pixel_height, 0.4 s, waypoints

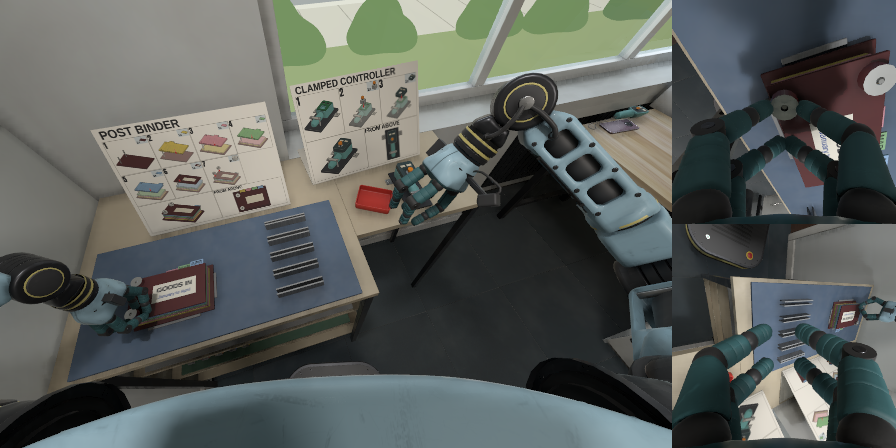R 131 375 273, -53 82 -21, -76 -57 -31, 19, tips 19 -18 131, 19 18 131, -19 18 131, -19 -18 131. L -444 581 138, 8 100 0, 2 0 100, 19, tips 18 18 131, 19 -17 131, -19 -5 127, -19 7 127. Base. Camera 650, 0 84 55, 100 0 0

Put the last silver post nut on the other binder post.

R406210275500500500499t500500500i500500500m500500501r500500500 L137311070500472500486t500499500i500502499m500500500r500500500 B500500500
